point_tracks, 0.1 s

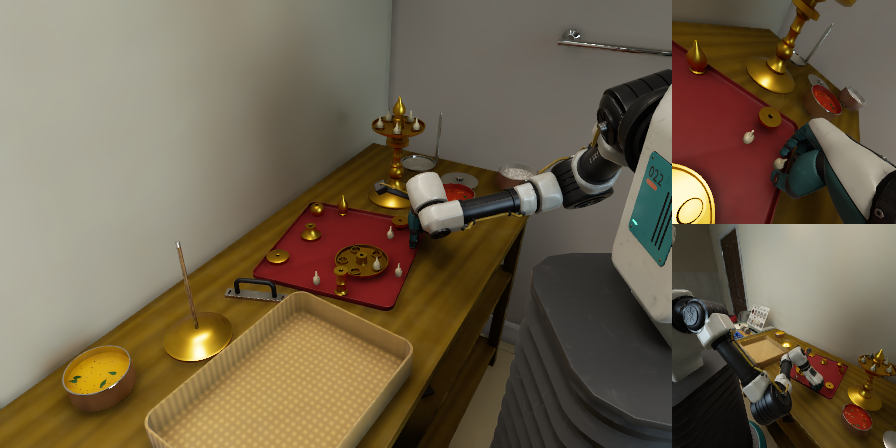R 195 37 1249, -8 82 57, 35 -51 79, 13, tips 15 27 124, 15 66 125, 6 43 74, -10 40 66, -22 39 60. Base. Camera 728, -2 -84 -54
0: (422.4, 196.7, 1.181)
1: (412.2, 241.5, 1.236)
2: (415.2, 234.5, 1.262)
3: (0.015, 0.027, 0.124)
4: (0.015, 0.066, 0.125)
5: (0.006, 0.043, 0.074)
6: (-0.010, 0.040, 0.066)
7: (-0.022, 0.039, 0.060)
base: (0.000, 0.000, 0.000)

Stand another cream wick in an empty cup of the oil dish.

0: (422.4, 196.7, 1.181)
1: (412.5, 240.8, 1.238)
2: (414.9, 235.1, 1.259)
3: (0.015, 0.031, 0.124)
4: (0.016, 0.061, 0.125)
5: (0.006, 0.044, 0.074)
7: (-0.021, 0.039, 0.059)
